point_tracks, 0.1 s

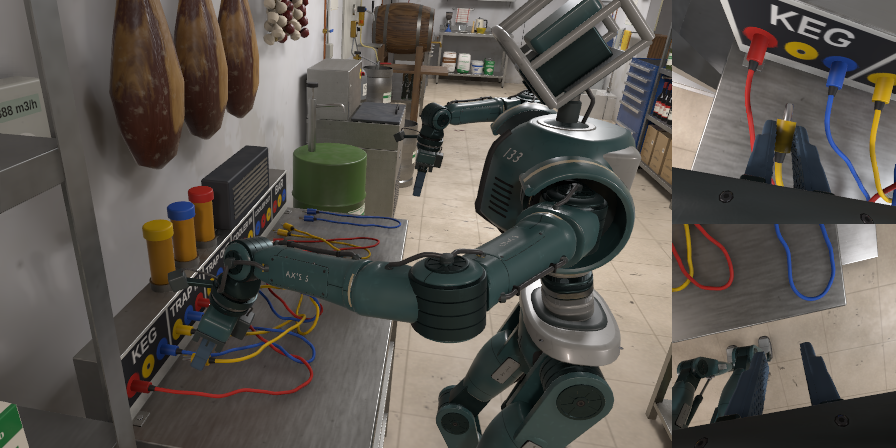R 228 -97 1448, -17 89 43, 18 -40 90, 32. L -218 215 842, -45 79 42, 12 -41 90, 16. Base. Camera 647, 3 -91 -42
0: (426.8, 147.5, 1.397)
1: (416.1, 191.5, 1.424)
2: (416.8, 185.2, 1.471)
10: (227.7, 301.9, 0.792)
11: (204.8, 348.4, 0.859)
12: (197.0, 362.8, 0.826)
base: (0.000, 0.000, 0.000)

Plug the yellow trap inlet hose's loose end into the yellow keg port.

0: (426.8, 147.4, 1.397)
1: (416.0, 191.5, 1.425)
2: (416.8, 185.2, 1.472)
10: (211.2, 311.3, 0.799)
11: (189.1, 358.6, 0.861)
12: (183.8, 366.7, 0.843)
